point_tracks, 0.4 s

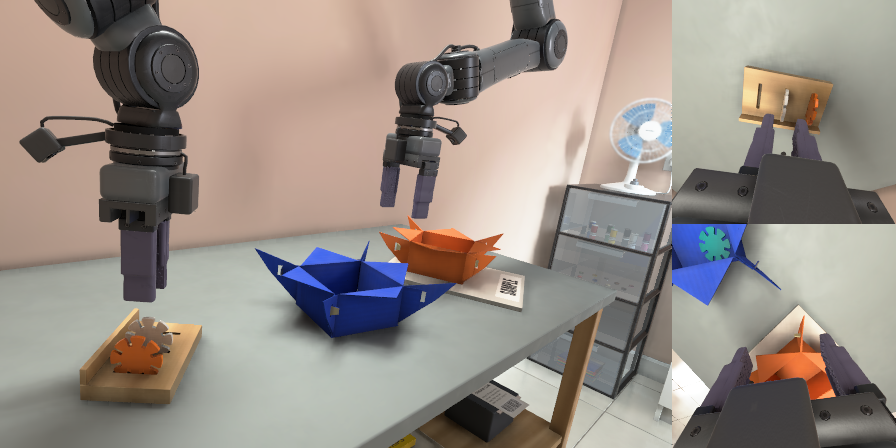R 120 -33 764, -11 97 23, -50 -25 83, 80. L -194 60 437, -11 97 23, 8 24 -97, 24. Base. Camera 270, 11 -97 -23
0: (412.5, 136.4, 0.737)
1: (421.0, 211.1, 0.723)
2: (385.4, 198.9, 0.806)
10: (146.1, 163.9, 0.410)
11: (137.1, 289.9, 0.416)
12: (152.5, 273.6, 0.459)
base: (0.000, 0.000, 0.000)

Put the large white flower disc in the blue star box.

0: (413.0, 136.5, 0.737)
1: (421.7, 211.2, 0.723)
2: (386.0, 199.0, 0.806)
10: (146.2, 173.1, 0.412)
11: (137.1, 298.4, 0.418)
12: (152.7, 281.6, 0.461)
